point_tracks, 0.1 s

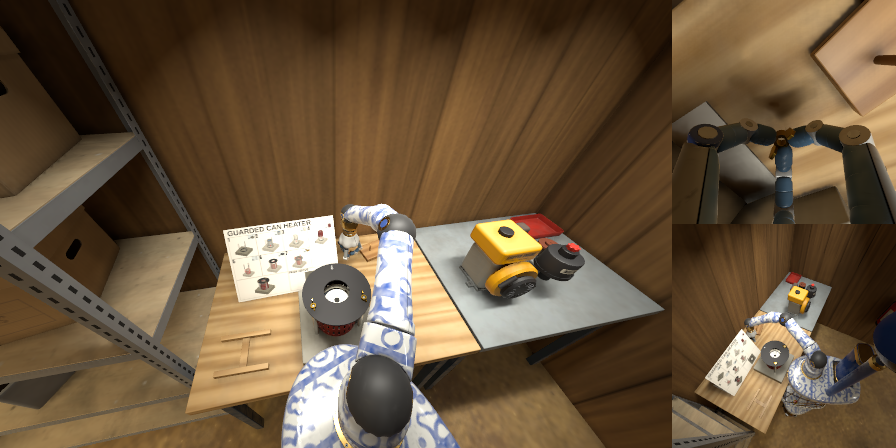R 58 146 1046, 1 74 67, 67 49 -56, 11, tips 0 -17 132, 11 6 132, -9 5 132. Base. Camera 842, 0 -75 -67
0: (348.2, 236.2, 0.966)
1: (345.2, 252.4, 1.055)
2: (349.9, 256.2, 1.037)
3: (0.000, -0.017, 0.132)
4: (0.011, 0.006, 0.132)
5: (-0.009, 0.005, 0.132)
base: (0.000, 0.000, 0.000)

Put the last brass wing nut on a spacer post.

0: (352.8, 234.4, 0.920)
1: (349.9, 252.6, 1.004)
2: (353.5, 254.8, 0.994)
3: (0.000, -0.014, 0.130)
4: (0.007, 0.004, 0.130)
5: (-0.005, 0.003, 0.130)
